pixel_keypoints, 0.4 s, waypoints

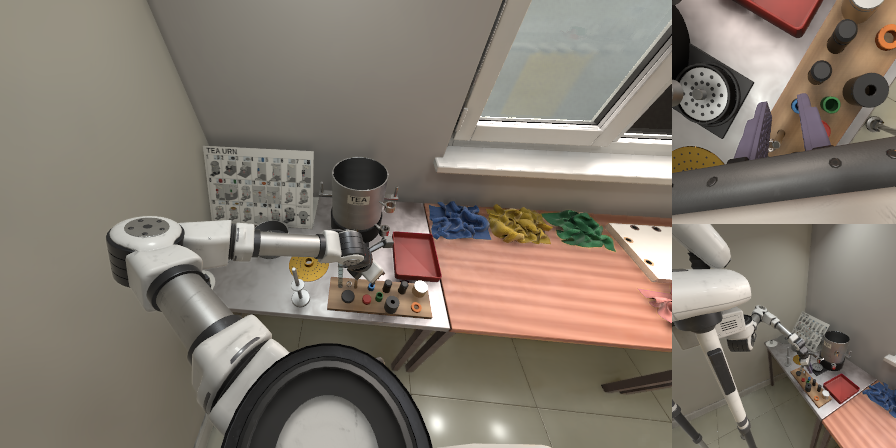R 107 145 735, 35 41 85, 61 59 -53, 28. Base. Camera 745, 0 -67 -74

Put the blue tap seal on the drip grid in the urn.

R528571526530577524541592528
